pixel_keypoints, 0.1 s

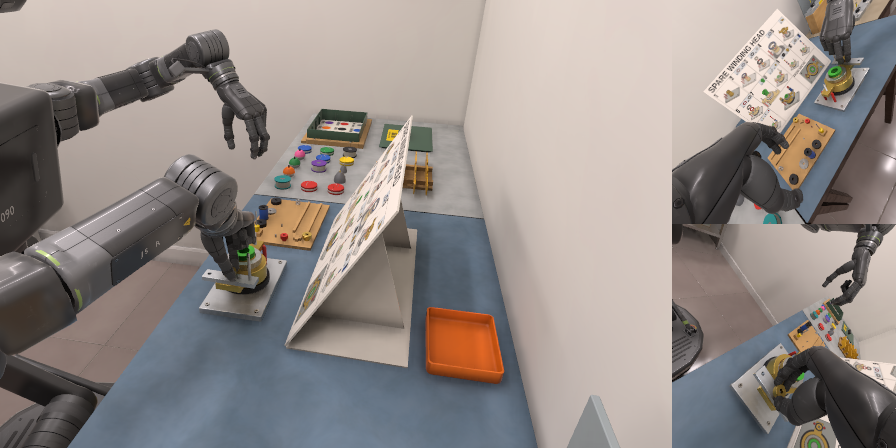R -177 74 764, 11 85 51, -12 -50 86, 9, tips 12 34 124, 24 58 125, 7 58 125, -10 43 56, -22 41 51. L -205 -170 1027, -3 87 50, -82 -31 48, 61, tips 15 -9 124, 24 -85 126, 6 -85 125, -10 -40 66, -21 -40 59. Base. Camera 533, 3 -87 -50

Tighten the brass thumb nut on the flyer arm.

R377471501393571505395561494t511526489i497488495m498486493r500500500l501500500 L404304500t500500500i500500500m500500500r500500499l499500499 B500500500
